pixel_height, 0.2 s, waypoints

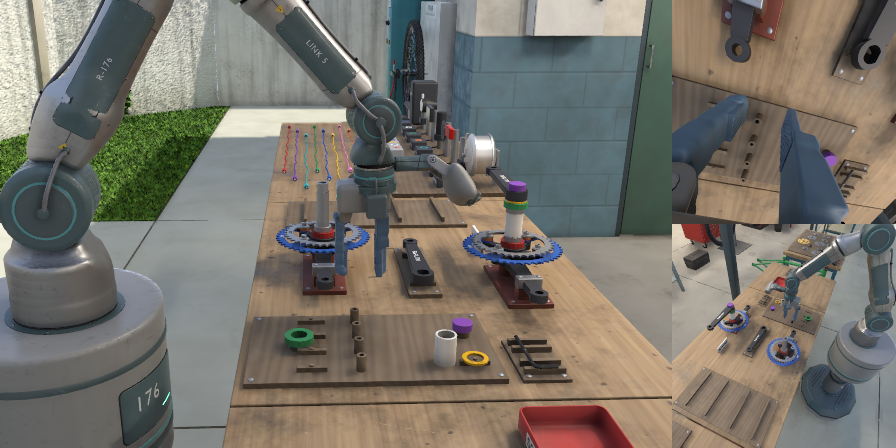R 65 431 1075, 3 100 2, 100 -3 4, 45. Base. Camera 513, 0 32 95, 100 0 0

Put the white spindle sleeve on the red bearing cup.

R397282078498500501500 B500500500
